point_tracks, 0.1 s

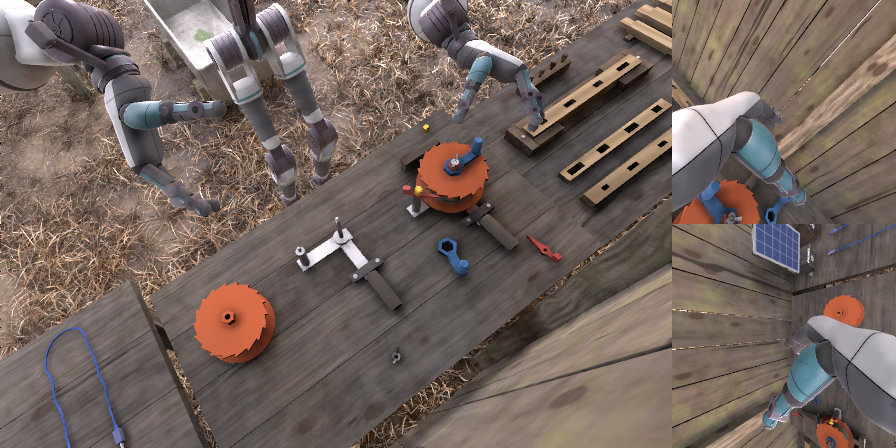R -179 -90 551, 95 29 -13, -23 89 39, 119, tips 21 -14 152, 30 130 154, 6 130 155. L 316 -210 774, -12 98 -13, -98 -9 18, 119, tips 21 13 152, 30 -130 154, 6 -130 154. Base. Camera 910, -11 -45 -88
0: (131.3, 135.8, 0.566)
1: (212.3, 108.7, 0.524)
2: (202.2, 204.1, 0.578)
3: (0.021, -0.014, 0.152)
4: (0.030, 0.130, 0.154)
5: (0.006, 0.130, 0.155)
10: (499.3, 59.5, 0.790)
11: (458.9, 114.8, 0.787)
12: (533.4, 117.8, 0.762)
13: (0.021, 0.013, 0.152)
14: (0.030, -0.130, 0.154)
15: (0.006, -0.130, 0.154)
base: (0.000, 0.000, 0.000)

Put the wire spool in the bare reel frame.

0: (147.5, 139.7, 0.591)
1: (215.9, 111.7, 0.529)
2: (221.9, 198.7, 0.610)
10: (499.3, 59.3, 0.790)
11: (458.8, 114.6, 0.787)
12: (533.3, 117.7, 0.762)
